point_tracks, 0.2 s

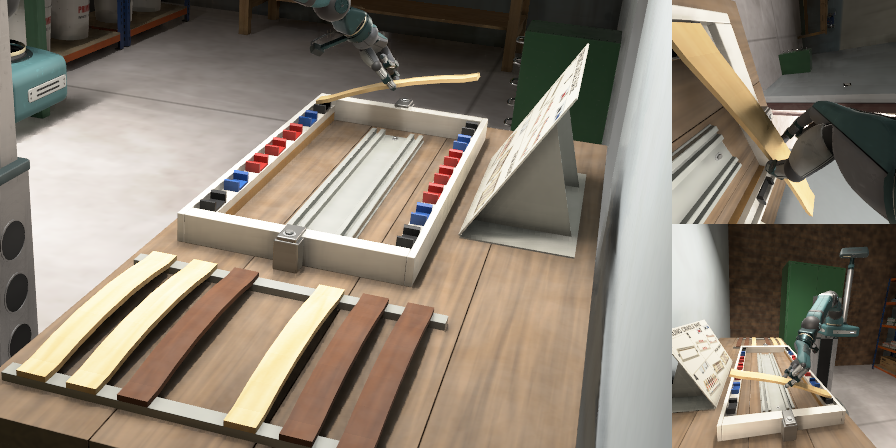R 123 -302 2021, 54 83 17, 29 -37 89, 20, tips 15 23 124, 15 70 125, 6 45 63. Base. Camera 649, 7 -91 -40
0: (362.8, 31.7, 2.001)
1: (390.8, 82.7, 2.004)
2: (395.1, 78.4, 2.039)
3: (0.015, 0.023, 0.124)
4: (0.015, 0.070, 0.125)
5: (0.006, 0.045, 0.063)
base: (0.000, 0.000, 0.000)

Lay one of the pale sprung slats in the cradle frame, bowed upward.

0: (362.1, 46.3, 2.013)
1: (391.3, 95.7, 2.022)
2: (394.0, 92.8, 2.043)
3: (0.016, 0.039, 0.121)
4: (0.017, 0.054, 0.122)
